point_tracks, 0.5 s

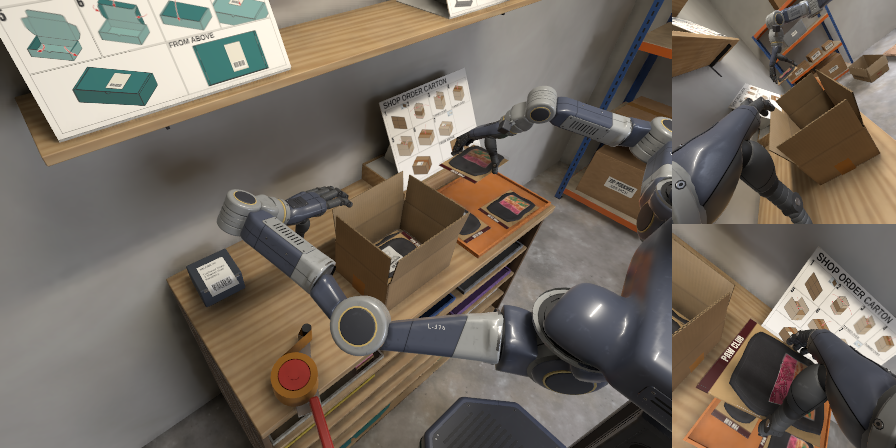R 399 -181 1142, -4 76 65, -68 -50 54, 96, tips 14 -19 119, 21 113 121, 4 112 123, -12 111 120, -28 104 102. L -28 14 909, 29 50 82, -72 67 -15, 96, tips 15 36 106, 21 -129 107, 4 -130 108, -12 -131 104, -31 -125 83. Base. Camera 932, 0 -71 -70
0: (485.0, 122.0, 1.064)
1: (490.9, 169.0, 1.110)
2: (456.1, 152.5, 1.173)
3: (0.014, -0.019, 0.119)
4: (0.021, 0.113, 0.121)
5: (0.004, 0.112, 0.123)
6: (-0.012, 0.111, 0.120)
7: (-0.028, 0.104, 0.102)
10: (304.2, 200.6, 0.811)
11: (304.2, 246.2, 0.900)
12: (340.8, 212.1, 0.918)
13: (0.015, 0.036, 0.106)
14: (0.021, -0.129, 0.107)
15: (0.004, -0.130, 0.108)
16: (-0.012, -0.131, 0.104)
17: (-0.031, -0.125, 0.083)
base: (0.000, 0.000, 0.000)

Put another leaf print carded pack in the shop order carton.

0: (438.2, 130.7, 0.980)
1: (450.8, 180.8, 1.019)
2: (415.9, 164.7, 1.090)
3: (0.010, -0.009, 0.122)
4: (0.021, 0.100, 0.124)
5: (0.005, 0.104, 0.124)
6: (-0.012, 0.105, 0.122)
10: (303.9, 201.5, 0.811)
11: (304.0, 246.9, 0.900)
12: (340.6, 212.7, 0.918)
15: (0.004, -0.131, 0.108)
16: (-0.013, -0.132, 0.105)
